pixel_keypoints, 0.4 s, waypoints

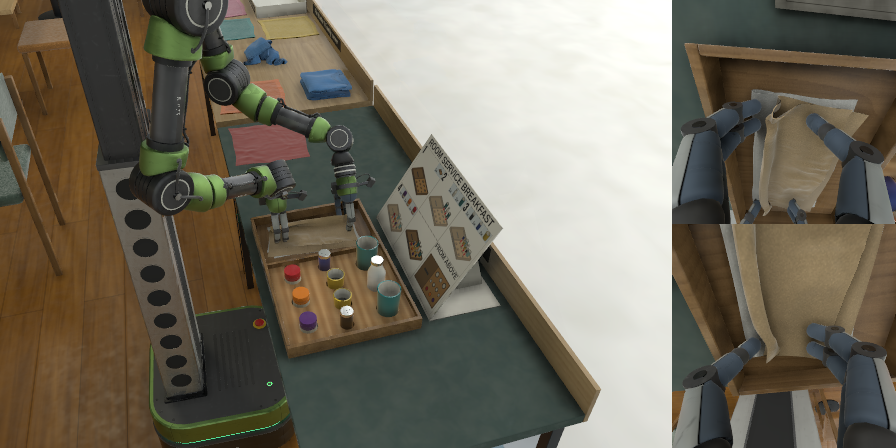R -162 19 1724, 1 78 62, 26 60 -76, 50, tips 0 -35 145, 12 33 147, -12 33 147. L 28 -15 1762, 0 77 64, 25 62 -74, 50, tips 0 34 145, 12 -33 146, -12 -33 146. Base. Camera 1135, -1 -77 -63

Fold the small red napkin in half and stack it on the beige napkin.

R437443488438483491443509486t500499501i500501500m500501500 L508428488512491486505466490t500501500i500500500m500500500 B500500500
